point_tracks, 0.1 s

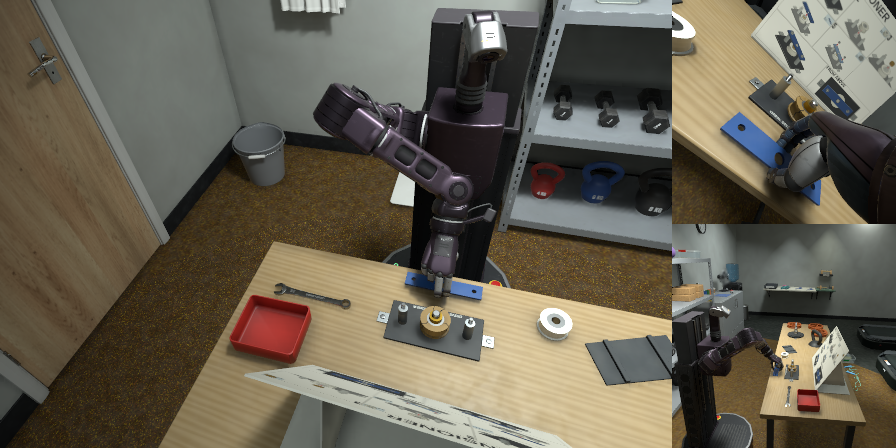R 222 125 918, 8 70 71, -31 69 -65, 27, tips 13 20 104, 20 59 105, 6 59 105, -8 35 48, -18 34 44. Base. Camera 771, -8 -70 -71
0: (448.3, 244.6, 0.833)
1: (444.2, 274.6, 0.933)
2: (440.6, 292.3, 0.902)
3: (0.013, 0.020, 0.104)
4: (0.020, 0.059, 0.105)
5: (0.006, 0.059, 0.105)
6: (-0.008, 0.035, 0.048)
7: (-0.018, 0.034, 0.044)
base: (0.000, 0.000, 0.000)

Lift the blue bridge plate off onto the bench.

0: (448.1, 245.3, 0.833)
1: (443.4, 277.8, 0.929)
2: (440.9, 289.9, 0.908)
3: (0.014, 0.038, 0.099)
4: (0.019, 0.050, 0.103)
5: (0.005, 0.050, 0.102)
6: (-0.008, 0.035, 0.047)
7: (-0.018, 0.034, 0.043)
